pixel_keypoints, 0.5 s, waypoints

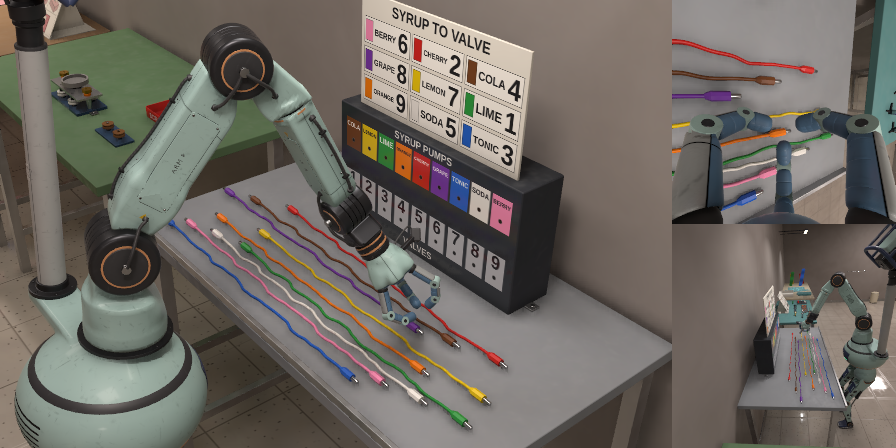R 161 165 1650, 57 77 28, 14 25 -96, 29, tips 0 -23 133, 20 11 132, -20 11 132. Base. Camera 1101, 0 -85 -52

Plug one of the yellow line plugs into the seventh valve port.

R605593461633678444626691448t500500500i500500500m500500500 B500500500
